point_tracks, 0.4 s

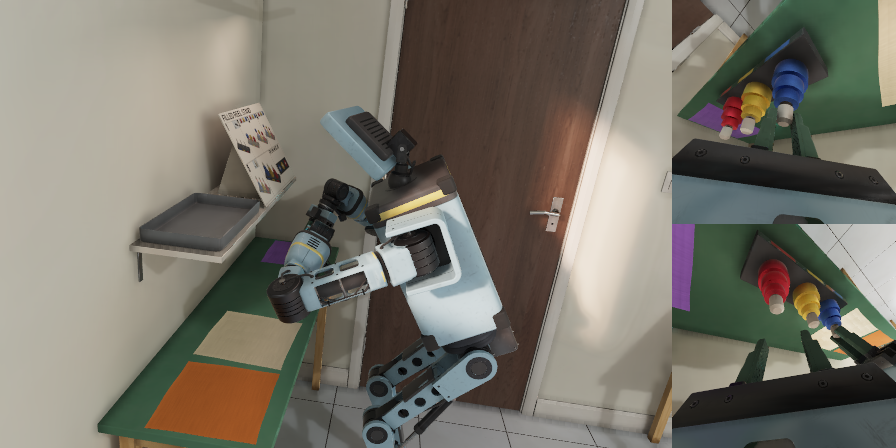R -99 55 1747, -48 87 -7, 65 30 -70, 46. L -121 162 1608, -35 63 69, -84 12 -53, 21. Base. Camera 804, 9 -94 -33
0: (323.7, 209.4, 1.755)
1: (302.3, 235.2, 1.770)
2: (313.3, 241.1, 1.724)
10: (310.1, 250.3, 1.525)
11: (293.5, 272.5, 1.598)
12: (304.2, 270.4, 1.619)
base: (0.000, 0.000, 0.000)

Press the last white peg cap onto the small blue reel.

0: (323.7, 209.4, 1.755)
1: (302.2, 235.2, 1.770)
2: (313.3, 241.1, 1.724)
10: (309.9, 253.7, 1.529)
11: (296.0, 275.2, 1.607)
12: (301.3, 274.2, 1.618)
